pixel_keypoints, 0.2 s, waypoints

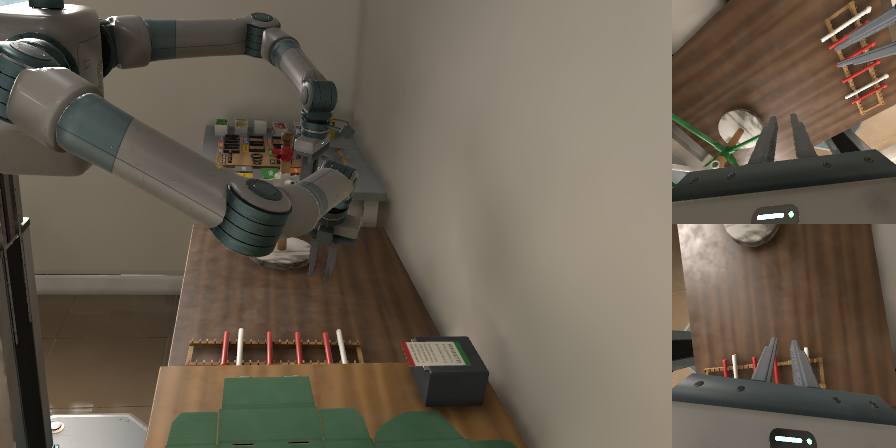R -36 108 1426, -15 75 64, 97 24 -6, 25. L -76 -59 1546, -15 91 40, -30 34 -89, 25. Base. Camera 803, 8 -92 -38

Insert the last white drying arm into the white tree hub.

R506547465490603466510606470 L462425465451499468462491466 B500500500
